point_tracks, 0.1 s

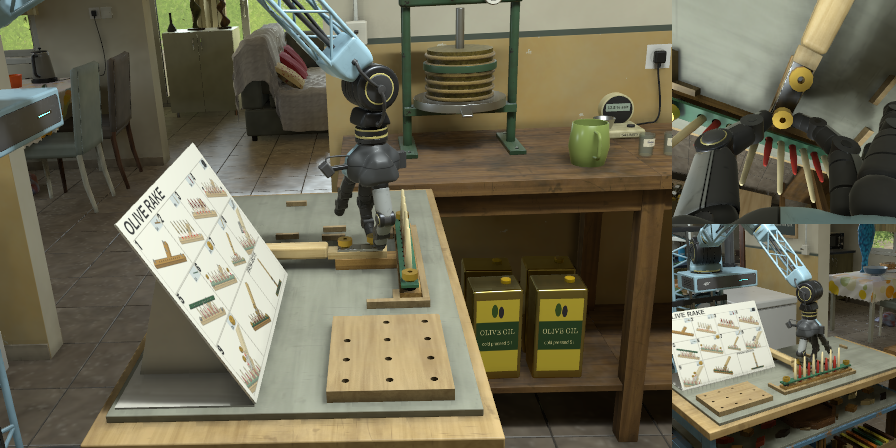R 73 16 1365, 5 94 34, -30 -31 90, 23, tips 0 -26 176, 30 123 158, 0 20 177, -30 123 159. Base. Camera 565, -5 -94 -34
0: (371.6, 170.5, 1.324)
1: (377.7, 235.1, 1.346)
2: (369.8, 227.8, 1.384)
3: (0.000, -0.026, 0.176)
4: (0.030, 0.123, 0.158)
5: (0.000, 0.020, 0.177)
6: (-0.030, 0.123, 0.159)
base: (0.000, 0.000, 0.000)

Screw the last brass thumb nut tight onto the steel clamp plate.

0: (371.5, 170.3, 1.324)
1: (373.3, 235.2, 1.346)
2: (373.9, 227.5, 1.384)
4: (0.030, 0.122, 0.159)
5: (0.000, 0.021, 0.178)
6: (-0.030, 0.122, 0.160)
